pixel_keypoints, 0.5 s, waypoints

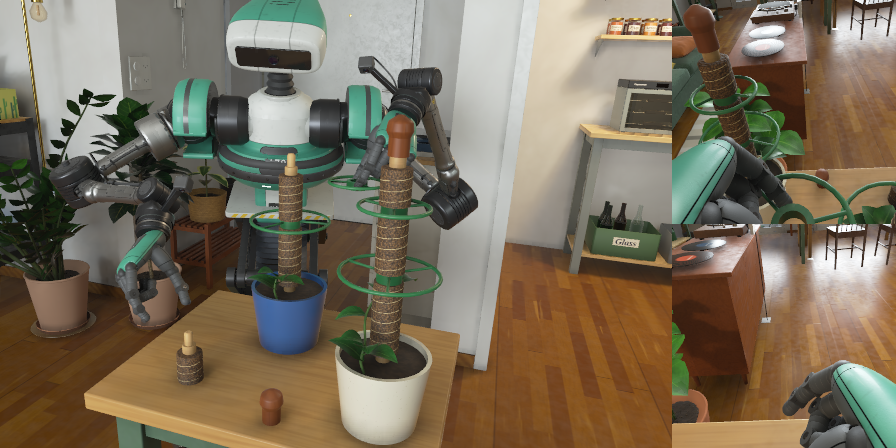R -282 134 856, 50 86 -12, -57 22 -79, 43, tips 15 7 125, 15 86 125, 6 44 74, -10 40 66, -21 39 60. L 40 -74 886, -52 82 23, -3 -29 96, 19, tips 15 -22 124, 16 -67 126, 7 -45 63, -10 -43 56, -22 -42 51. Base. Camera 516, 4 -95 -30

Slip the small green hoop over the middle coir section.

R296526500345610502312631498t500500500i500500501m500500500r500500500l500500500 L510262490474356484472358500t501487497i502513497m500500500r500500500l500500500 B500500500
